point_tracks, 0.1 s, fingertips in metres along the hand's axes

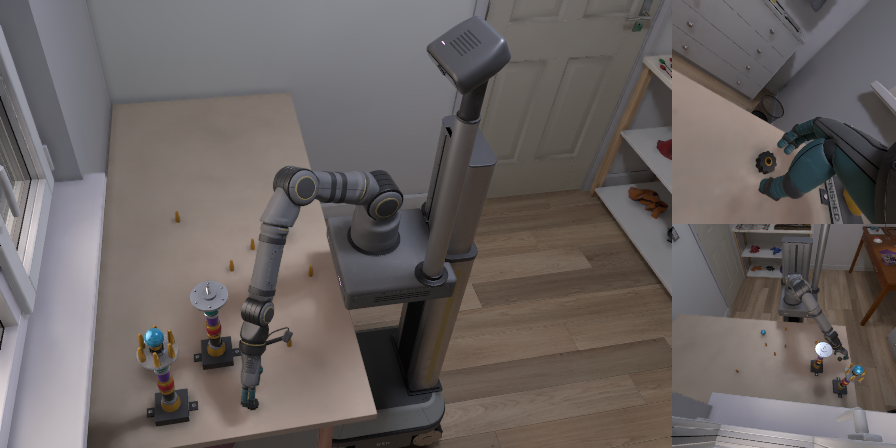R -205 415 1572, -5 71 70, -20 68 -70, 45, tips 13 10 105, 20 68 105, 5 69 105. Base. Camera 1453, 5 -71 -70
0: (250.1, 364.2, 1.488)
1: (256.0, 379.8, 1.595)
2: (248.3, 402.7, 1.549)
3 thumb: (0.013, 0.010, 0.105)
4 index: (0.020, 0.068, 0.105)
5 middle: (0.005, 0.069, 0.105)
base: (0.000, 0.000, 0.000)

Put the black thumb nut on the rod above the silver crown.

0: (249.2, 372.3, 1.493)
1: (255.0, 387.2, 1.601)
2: (247.4, 410.3, 1.555)
